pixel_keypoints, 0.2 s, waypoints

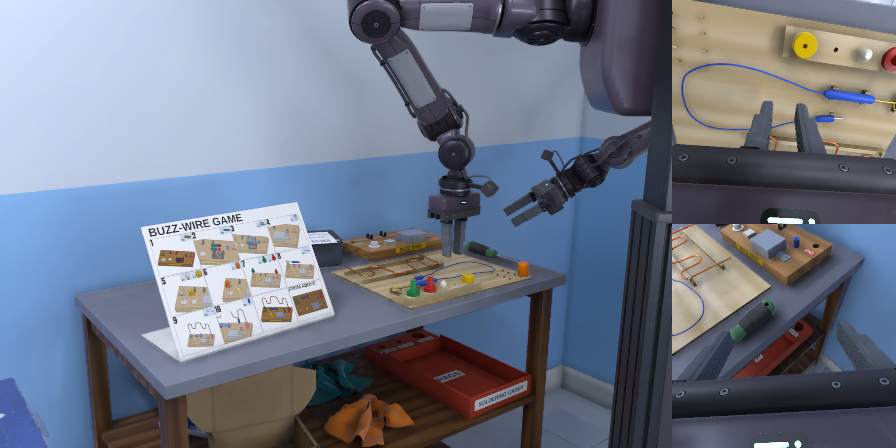R 439 -21 1690, -83 51 20, 9 -23 97, 110. L 247 55 1447, 0 97 23, -80 14 -58, 23. Base. Camera 459, 0 -97 -23

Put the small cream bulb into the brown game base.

R718448500 L615462473609550470618544477 B500500500
